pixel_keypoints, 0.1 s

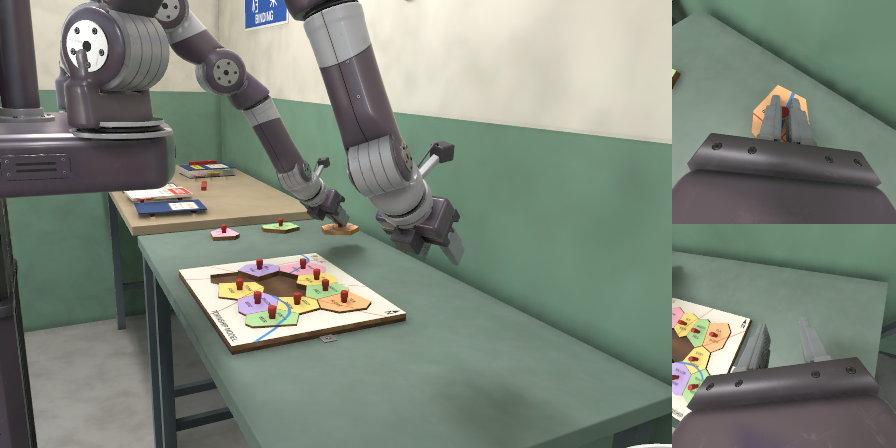R 152 37 835, 45 48 75, 79 17 -59, 42. L 12 -14 1461, 48 45 76, 79 16 -60, 13. Base. Camera 431, 2 -97 -25

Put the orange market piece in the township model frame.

R573476500583530500621543500 L474459467500493475493492469 B500500500
